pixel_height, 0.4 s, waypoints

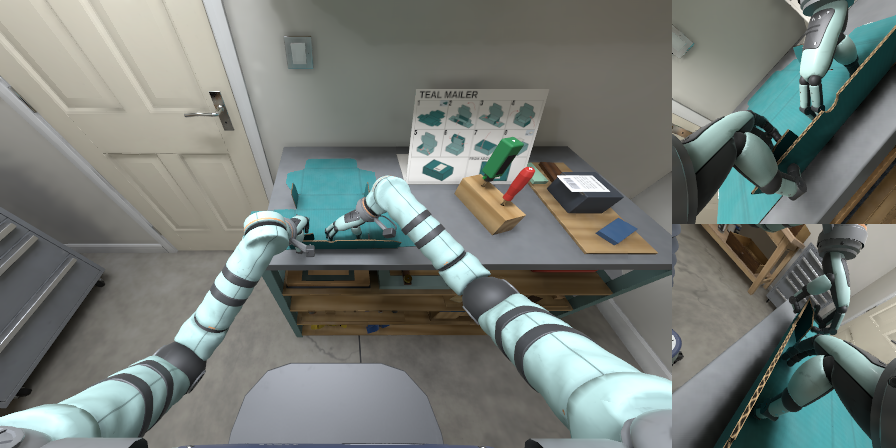R 25 530 371, -1 100 1, -100 -1 2, 68, tips 13 -1 105, 18 80 105, 4 79 105. L -85 506 354, 10 99 6, -16 8 -98, 22, tips 14 -14 91, 14 -63 91, 5 -36 63. Base. Head 0 46. Camera 545, 0 78 63, 100 0 0

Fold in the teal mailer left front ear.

R344242005499500498503t501500499i500500500m502505501 L304235045505500499503t499502499i500497500m500500499 E504500
